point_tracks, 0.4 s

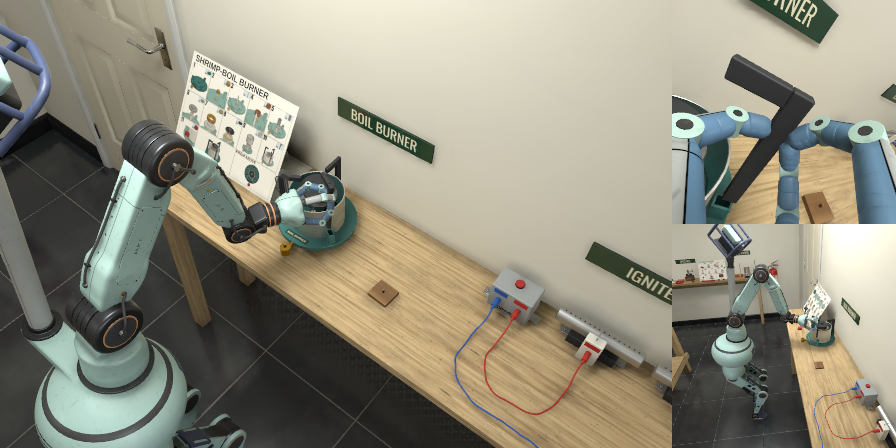R -7 -65 1531, 91 -25 32, 40 70 -59, 12, tips 0 -20 132, 6 9 129, -6 9 130. Base. Camera 1330, 0 -64 -76
0: (287.4, 208.8, 1.493)
1: (329.8, 192.8, 1.540)
2: (334.9, 201.4, 1.522)
3: (0.000, -0.020, 0.132)
4: (0.006, 0.009, 0.129)
5: (-0.006, 0.009, 0.130)
base: (0.000, 0.000, 0.000)

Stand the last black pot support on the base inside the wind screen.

0: (287.5, 209.8, 1.498)
1: (329.9, 193.9, 1.545)
2: (334.6, 201.9, 1.527)
3: (0.000, 0.004, 0.113)
4: (-0.015, -0.009, 0.103)
5: (0.015, -0.008, 0.103)
